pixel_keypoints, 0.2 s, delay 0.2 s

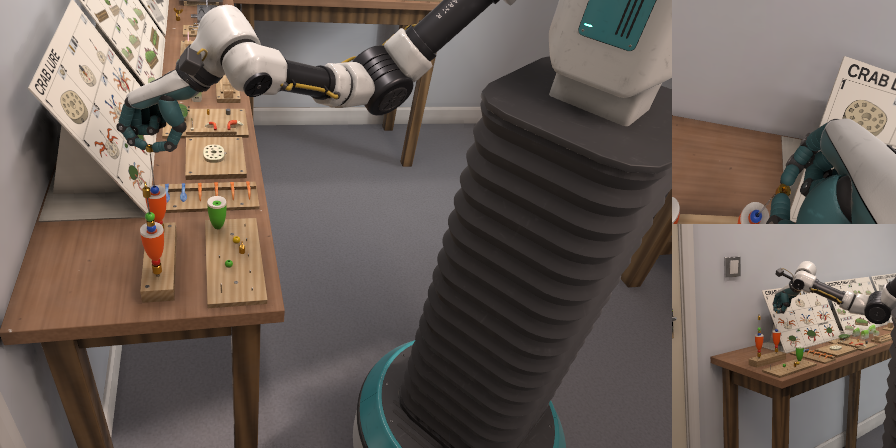R -296 -114 891, -18 90 40, -98 -21 4, 2, tips 18 34 107, 18 57 108, 7 44 67, -10 41 61, -22 40 54. Base. Camera 691, 10 -78 -62

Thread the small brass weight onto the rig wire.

R316285502318400502308396501t500502499i501497498m500500500r500500500l500500500 B500500500
